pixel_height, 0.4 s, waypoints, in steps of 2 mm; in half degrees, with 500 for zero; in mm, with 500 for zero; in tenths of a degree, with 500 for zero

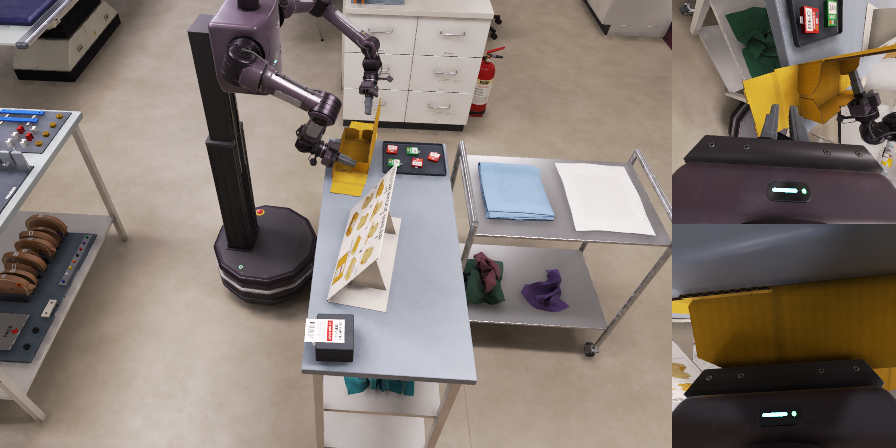R 79 1311 1556, 92 36 -18, 20 -1 98, 2. L 154 1286 1877, -7 73 -68, -38 -65 -66, 14. Base. Camera 2181, 1 73 68, 100 -1 0

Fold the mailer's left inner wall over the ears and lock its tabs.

R352162434500500500499 L369114422498487524486
